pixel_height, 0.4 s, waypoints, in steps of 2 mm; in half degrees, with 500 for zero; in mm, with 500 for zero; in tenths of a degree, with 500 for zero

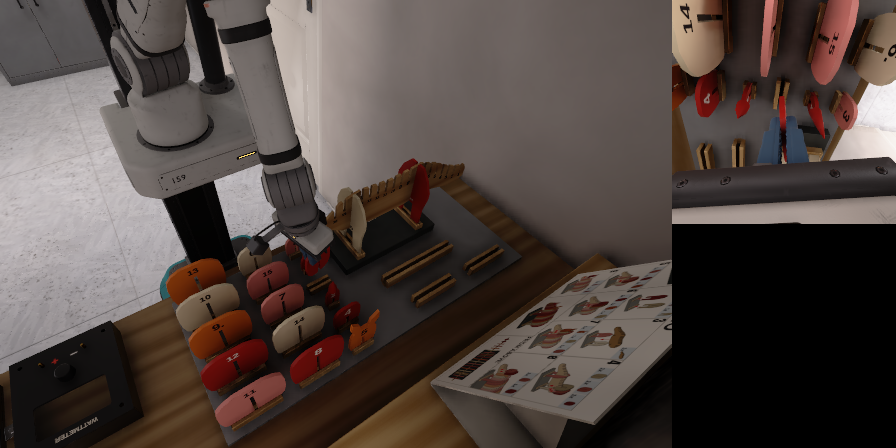R -34 601 451, 12 98 13, -73 0 68, 5. Base. Camera 1495, 2 74 67, 100 -3 0

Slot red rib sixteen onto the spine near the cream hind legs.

R312232478500449500495 B500500500
